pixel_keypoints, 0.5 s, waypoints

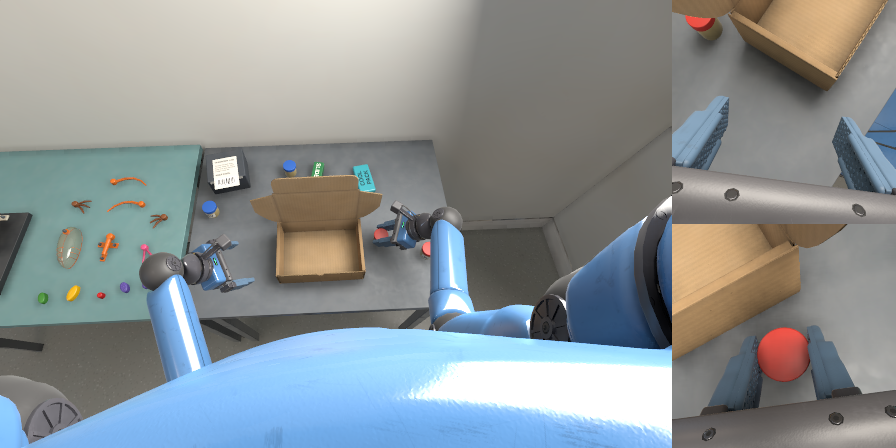R 133 34 977, -62 17 77, 28 -86 42, 41. L -245 100 833, 39 4 92, 46 86 -23, 94. Base. Camera 936, 0 -44 -90

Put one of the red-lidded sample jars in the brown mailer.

R568493393532517405537492403 L367563499
